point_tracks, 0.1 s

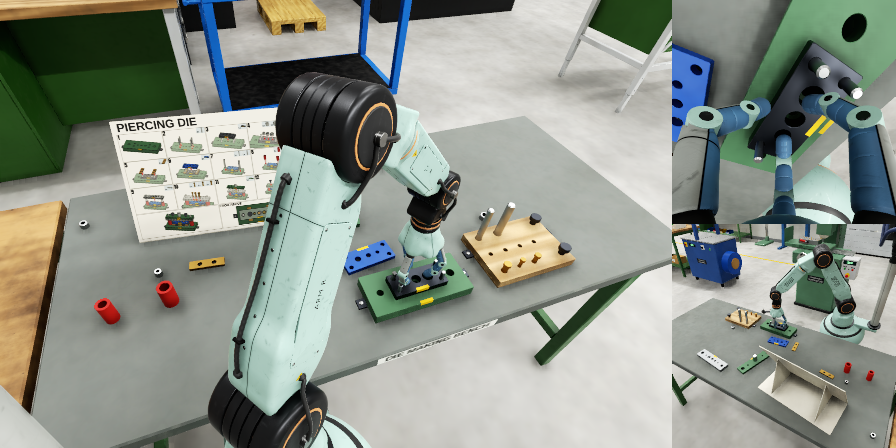R 182 108 875, 0 72 69, 34 65 -68, 40, tips 0 -23 145, 25 14 146, -29 16 146. Base. Camera 759, 3 -69 -73
0: (421.5, 233.2, 0.792)
1: (407.2, 260.3, 0.895)
2: (419.9, 279.4, 0.854)
3: (0.000, -0.023, 0.145)
4: (0.025, 0.014, 0.146)
5: (-0.029, 0.016, 0.146)
base: (0.000, 0.000, 0.000)

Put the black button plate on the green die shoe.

0: (418.0, 224.1, 0.772)
1: (403.8, 253.3, 0.875)
2: (416.8, 271.8, 0.836)
3: (0.000, -0.023, 0.146)
4: (0.021, 0.013, 0.146)
5: (-0.029, 0.017, 0.146)
